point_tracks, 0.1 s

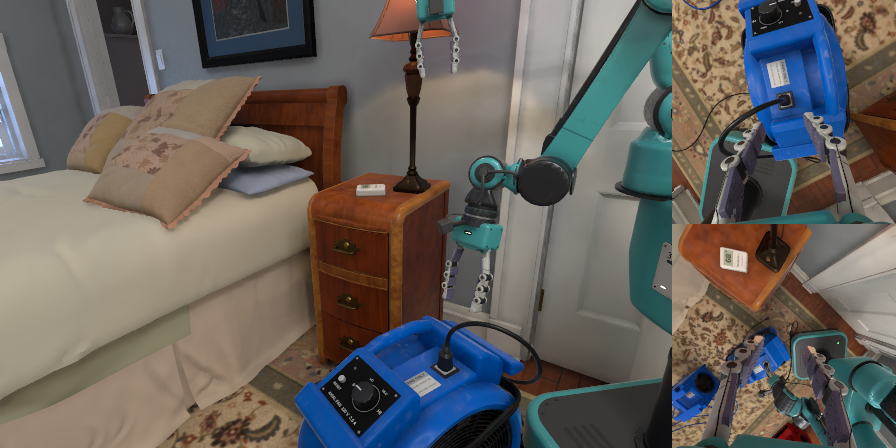R 252 -386 960, 16 90 40, 97 -8 -22, 60. L 261 151 804, -15 97 17, -52 -22 82, 59. Camera 1052, -5 -94 -34
0: (434.3, 12.4, 0.912)
1: (420.5, 69.4, 0.969)
2: (453.9, 64.1, 0.952)
10: (473.9, 239.8, 0.783)
11: (447.0, 288.9, 0.836)
12: (477.1, 303.4, 0.771)

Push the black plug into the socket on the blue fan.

0: (434.3, 12.4, 0.913)
1: (420.4, 69.4, 0.969)
2: (453.8, 64.2, 0.952)
10: (476.8, 230.4, 0.780)
11: (449.6, 280.4, 0.833)
12: (480.1, 294.2, 0.768)
